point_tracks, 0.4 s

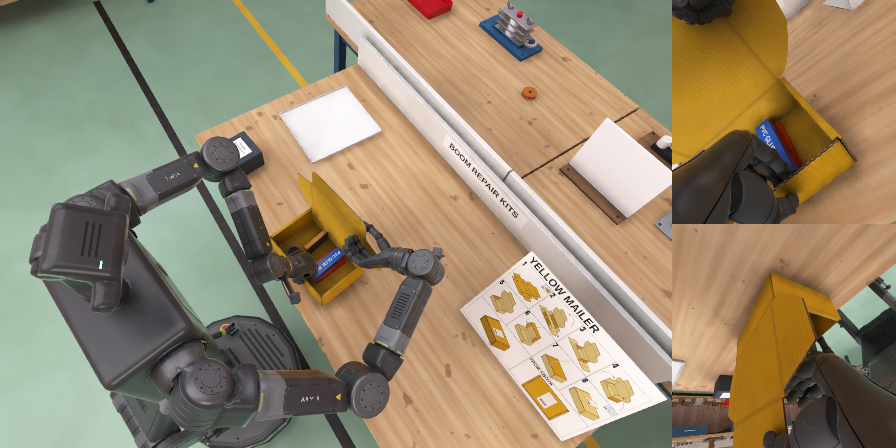R 63 23 1126, -57 -73 38, -43 65 63, 40, tips 15 19 125, 21 74 126, 4 74 125, -13 75 122, -27 77 109. L -92 165 1270, -4 49 87, -80 50 -32, 7, tips 15 -35 124, 21 -57 125, 4 -58 125, -13 -57 122, -28 -59 109. Base. Camera 2060, 1 -46 -89
0: (386.3, 266.6, 1.081)
1: (364.0, 224.4, 1.107)
2: (353.6, 238.8, 1.145)
3: (0.015, 0.019, 0.125)
4: (0.021, 0.074, 0.126)
5: (0.004, 0.074, 0.125)
6: (-0.013, 0.075, 0.122)
7: (-0.027, 0.077, 0.109)
10: (303.5, 261.7, 1.165)
11: (300.6, 280.4, 1.266)
12: (308.2, 275.5, 1.275)
13: (0.015, -0.035, 0.124)
14: (0.021, -0.057, 0.125)
15: (0.004, -0.058, 0.125)
16: (-0.013, -0.057, 0.122)
17: (-0.028, -0.059, 0.109)
base: (0.000, 0.000, 0.000)

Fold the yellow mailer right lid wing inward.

0: (383.2, 267.4, 1.077)
1: (357.2, 227.2, 1.104)
2: (351.8, 240.9, 1.150)
3: (0.015, 0.019, 0.124)
5: (0.004, 0.075, 0.126)
10: (303.7, 263.5, 1.174)
11: (301.7, 281.4, 1.275)
12: (307.6, 277.5, 1.282)
13: (0.015, -0.034, 0.124)
14: (0.021, -0.051, 0.126)
15: (0.004, -0.051, 0.125)
16: (-0.013, -0.052, 0.122)
17: (-0.028, -0.053, 0.109)
